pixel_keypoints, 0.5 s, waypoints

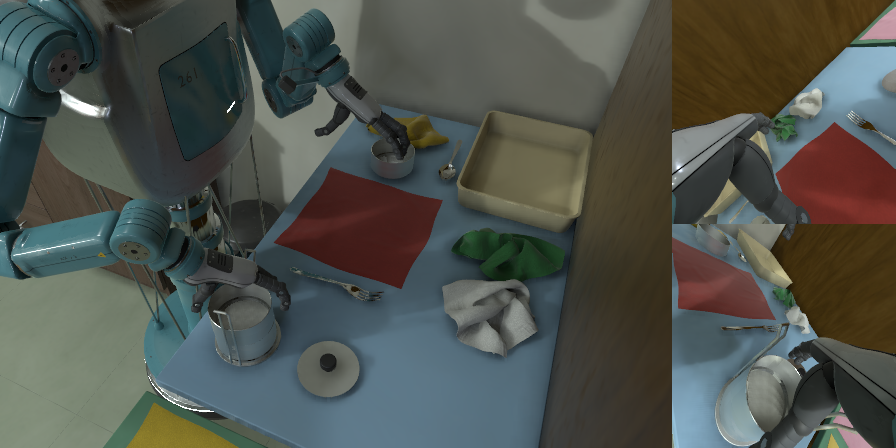R -156 134 849, 2 73 68, 100 -8 6, 96, tips 15 -24 116, 21 118 117, 4 118 118. L 43 -142 977, 0 72 70, -91 -29 30, 96, tips 15 36 106, 21 -130 107, 4 -130 108. Base. Camera 1582, 0 -72 -70

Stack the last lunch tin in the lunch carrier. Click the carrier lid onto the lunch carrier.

R393511449367594456441587457t500501501i500498501m500499500 L539290568510359564562383561t500496504i500504502m500502502 B500500500
